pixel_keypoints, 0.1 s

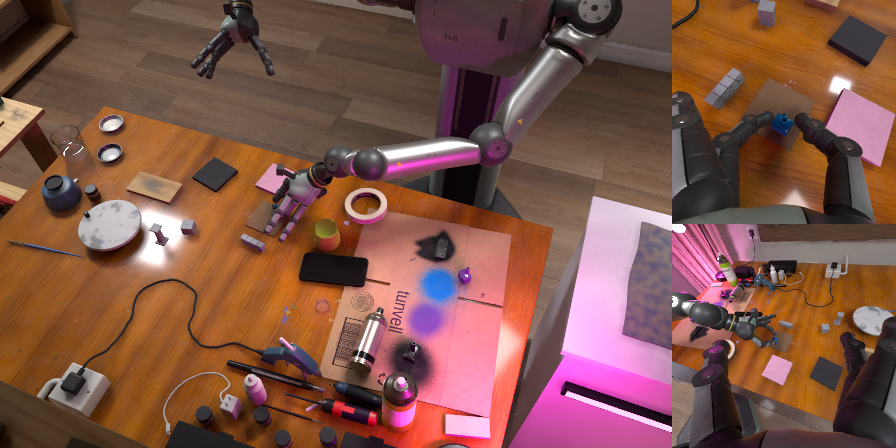R -231 -366 1408, 1 98 -17, -99 3 10, 126, tips 0 -76 145, 23 103 129, 0 74 147, -23 103 129. L -151 -49 1503, -69 41 59, 4 -80 60, 24, tips 0 22 145, 23 -98 133, 0 -20 147, -23 -98 133. Camera 1217, -5 -60 -80

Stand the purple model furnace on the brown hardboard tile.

R404202500432268500375273500t500505500i500500500m500495500r500500500 L471437498441457500439480496t500500500i500497497m500499500r500497497
